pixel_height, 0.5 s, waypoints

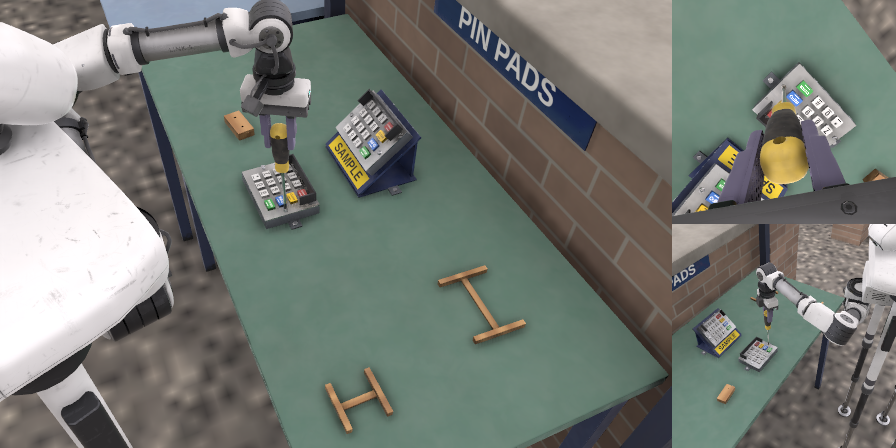R -95 708 859, 1 100 -1, -99 1 14, 31. Base. Camera 913, 1 73 68, 100 -1 0

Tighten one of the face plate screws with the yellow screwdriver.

R278140205499358500490 B500500500
